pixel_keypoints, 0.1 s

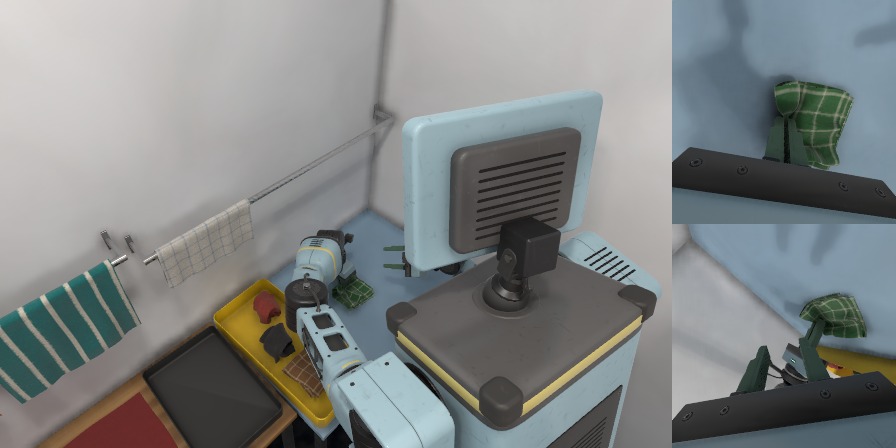R 160 102 1279, -75 5 66, -1 100 -8, 40. L 22 188 1351, 18 66 73, 70 44 -57, 3. Base. Camera 1099, 2 -72 -70

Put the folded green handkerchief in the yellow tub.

R586549500 L499548493510587490502578495 B500500500
